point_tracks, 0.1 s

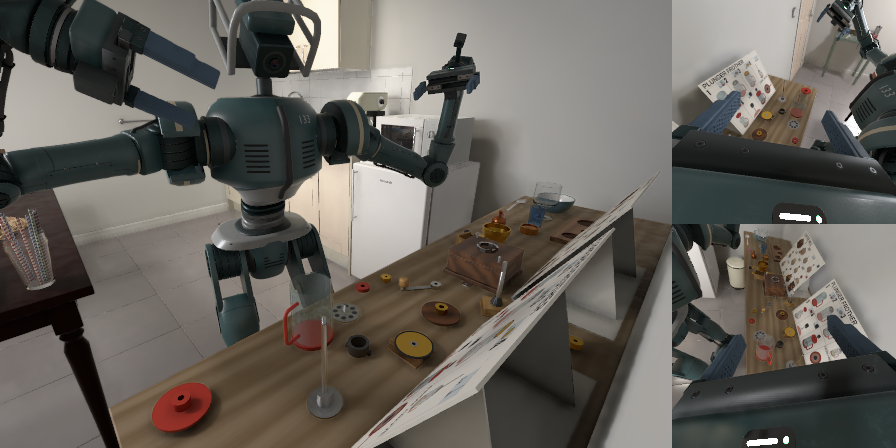R -178 -157 416, 81 29 52, 57 -14 -81, 110. L 249 -310 769, -46 58 -68, -85 -7 52, 110. Base. Camera 446, 0 -93 -37
0: (79.7, 44.9, 0.354)
1: (184.2, 119.1, 0.468)
2: (207.3, 72.3, 0.363)
10: (452.2, 76.3, 0.851)
11: (414.1, 94.1, 0.803)
12: (470.8, 86.5, 0.736)
base: (0.000, 0.000, 0.000)

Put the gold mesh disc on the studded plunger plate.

10: (451.9, 77.3, 0.848)
11: (418.7, 94.6, 0.794)
12: (465.2, 88.8, 0.740)
